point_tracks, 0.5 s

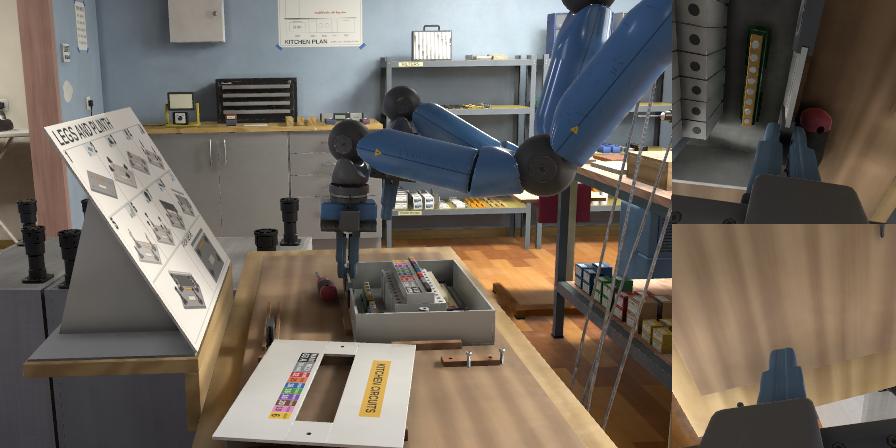R 104 -22 1560, -13 97 20, -99 -11 -7, 0. L 19 80 1324, -2 98 21, -100 -1 -5, 9. Base. Camera 414, -1 -98 -20
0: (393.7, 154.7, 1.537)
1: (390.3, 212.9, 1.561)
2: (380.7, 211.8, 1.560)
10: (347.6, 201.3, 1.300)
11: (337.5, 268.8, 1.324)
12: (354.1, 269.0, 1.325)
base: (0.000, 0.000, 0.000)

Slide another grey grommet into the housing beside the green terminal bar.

0: (392.9, 154.8, 1.537)
1: (389.6, 213.0, 1.561)
2: (380.0, 211.9, 1.560)
10: (347.4, 201.7, 1.300)
11: (334.1, 269.1, 1.323)
12: (357.1, 269.4, 1.325)
